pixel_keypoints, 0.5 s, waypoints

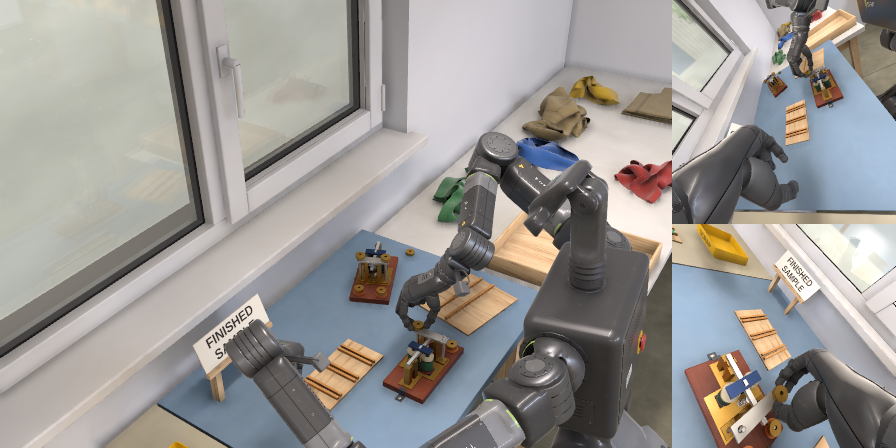R 182 219 1616, 4 84 54, -99 -4 15, 18, tips 13 30 124, 24 63 125, 6 62 124, -10 43 56, -22 42 51. L -79 302 1333, 4 84 55, -25 54 -80, 17, tips 15 -24 124, 15 -69 126, 7 -43 74, -10 -40 66, -21 -40 59. Base. Camera 1167, -4 -84 -54

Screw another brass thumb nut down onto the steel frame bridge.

R582582499583651496580643503t505506499i499495499m500498500r500499501l501499500 L451673500453759498459735501t500500500i500500500m500500499r500500500l500500500 B500500500
